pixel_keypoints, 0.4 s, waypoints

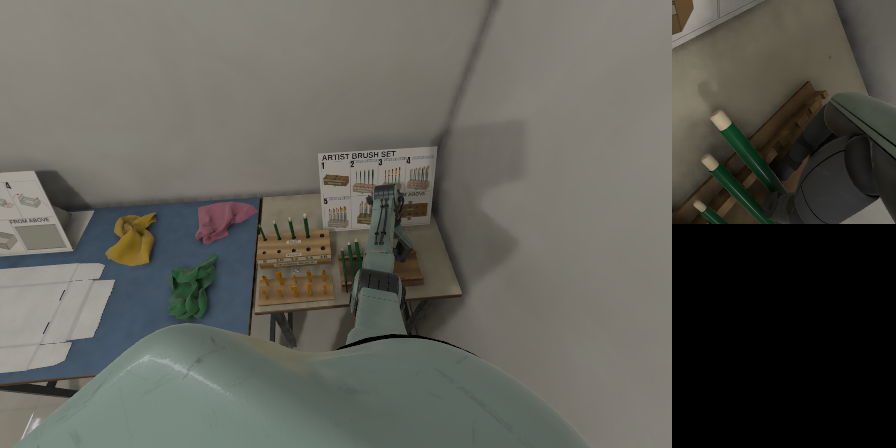R 173 126 996, -35 85 40, 90 18 41, 6, tips 19 39 148, 21 74 150, 8 53 89, -13 49 80. Base. Head 40 54. Camera 1677, 0 -58 -81

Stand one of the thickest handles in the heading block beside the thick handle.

R563510501543551499552554503t500500500i500499500m500500500r500500500 B500500500 E499500
